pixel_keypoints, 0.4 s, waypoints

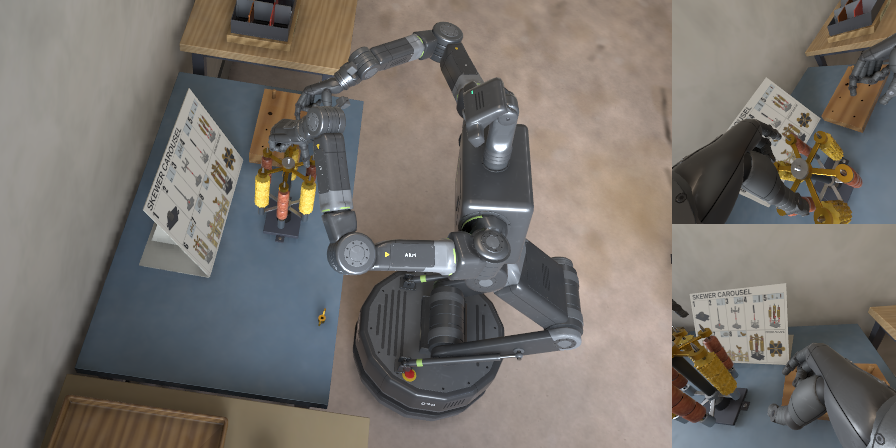R -76 -294 1968, -28 94 18, -95 -29 7, 31, tips 14 15 124, 15 78 126, 7 44 74, -10 40 66, -22 39 59. L -120 -183 1755, -11 58 81, 80 53 -27, 68, tips 16 9 124, 15 -103 124, 6 -44 74, -10 -40 66, -22 -40 59. Base. Camera 1626, 11 -57 -81

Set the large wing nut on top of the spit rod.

R484283500482349500463340500t500500500m500500500r500500500l501500499 L455344498468407498438378499t499499500i501502500m500500500r500500499l501501501 B500500500
